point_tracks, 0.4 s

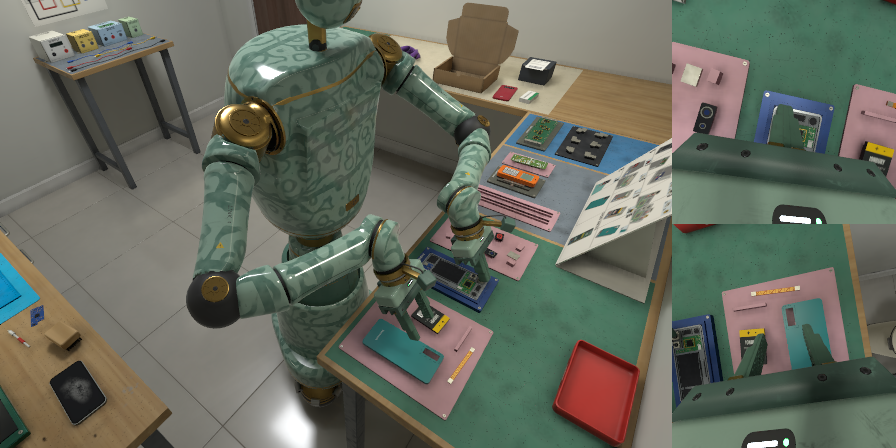R 168 198 773, 45 82 36, -58 57 -58, 50. L 349 122 915, 41 84 37, -61 55 -57, 0. Base. Camera 752, -4 -74 -67
0: (395.8, 275.6, 0.730)
1: (427.1, 309.8, 0.793)
2: (411.0, 335.1, 0.752)
10: (468.9, 232.8, 0.870)
11: (481.5, 277.5, 0.909)
12: (484.8, 272.3, 0.920)
base: (0.000, 0.000, 0.000)

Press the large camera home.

0: (396.6, 276.1, 0.729)
1: (427.8, 310.3, 0.793)
2: (411.7, 335.7, 0.752)
10: (465.2, 215.1, 0.879)
11: (476.3, 262.5, 0.914)
12: (482.5, 250.3, 0.941)
